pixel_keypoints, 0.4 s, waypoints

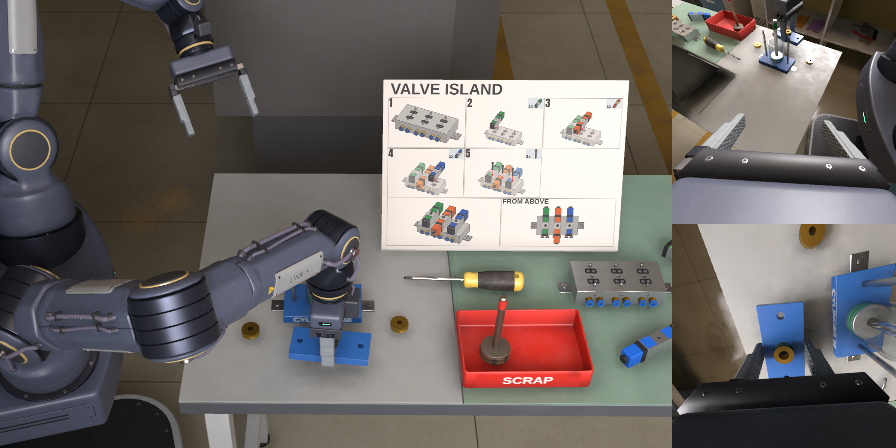R -9 186 1548, 0 74 68, 11 -67 73, 56. L -203 -187 1762, 35 94 -5, -91 33 -26, 110. Base. Camera 2037, 0 -73 -68

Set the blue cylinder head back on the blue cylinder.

R490484472488595476491549472 L363249500351358500419326500 B500500500
